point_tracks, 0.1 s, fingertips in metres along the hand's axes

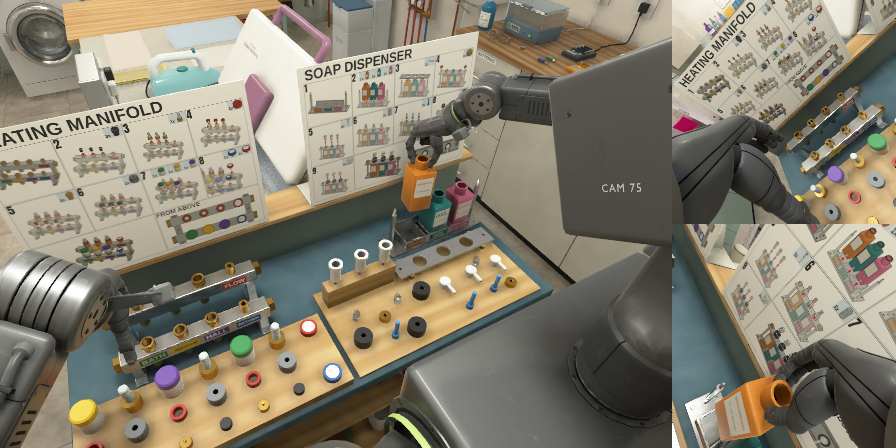R 187 -139 929, -1 72 69, -81 -41 42, 23, tips 12 20 104, 20 56 105, 5 56 106, -8 35 47, -18 35 43. L -264 125 534, -1 72 69, 45 62 -64, 81, tips 13 10 103, 18 -89 104, 3 -90 105, -11 -90 102, -24 -88 86. Base. Camera 794, 1 -72 -69
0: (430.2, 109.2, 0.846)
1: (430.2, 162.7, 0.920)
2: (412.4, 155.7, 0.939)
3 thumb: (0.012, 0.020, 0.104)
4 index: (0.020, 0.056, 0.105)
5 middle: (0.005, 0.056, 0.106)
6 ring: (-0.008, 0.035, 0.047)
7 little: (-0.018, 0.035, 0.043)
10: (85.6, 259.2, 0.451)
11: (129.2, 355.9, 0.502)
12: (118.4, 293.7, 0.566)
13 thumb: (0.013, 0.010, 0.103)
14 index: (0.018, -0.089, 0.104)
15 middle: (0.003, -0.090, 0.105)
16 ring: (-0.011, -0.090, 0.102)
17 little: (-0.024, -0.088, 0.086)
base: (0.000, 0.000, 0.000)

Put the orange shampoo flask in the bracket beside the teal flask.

0: (428.1, 124.3, 0.871)
1: (425.7, 173.7, 0.949)
2: (413.5, 169.8, 0.959)
3 thumb: (0.014, 0.043, 0.097)
4 index: (0.018, 0.046, 0.102)
5 middle: (0.005, 0.045, 0.101)
6 ring: (-0.008, 0.035, 0.048)
10: (85.7, 259.3, 0.451)
11: (129.3, 356.0, 0.502)
12: (118.5, 293.7, 0.566)
